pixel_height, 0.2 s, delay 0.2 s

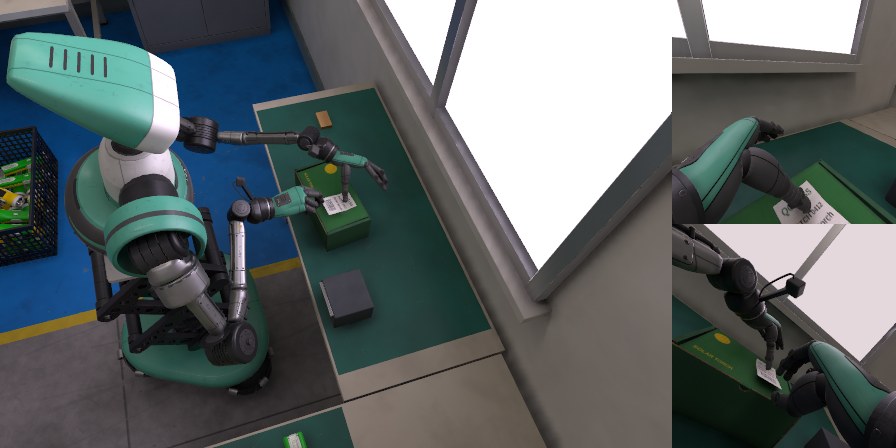R -24 1183 786, 59 78 21, 73 -62 29, 23, tips 15 28 125, 24 66 125, 6 66 125, -10 40 66, -21 39 60. L 125 1195 841, 35 70 -63, -93 33 -15, 96, tips 19 12 123, 21 -106 124, 4 -107 125, -13 -107 122, -28 -104 102. Base. Camera 1323, 3 85 52, 100 -4 0

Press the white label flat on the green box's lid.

R308205143502500498507t500496500i500504500m500503500r500500500l500500500 L363192122502501499500t494502498i500500500m500500500l500500500 B500500500
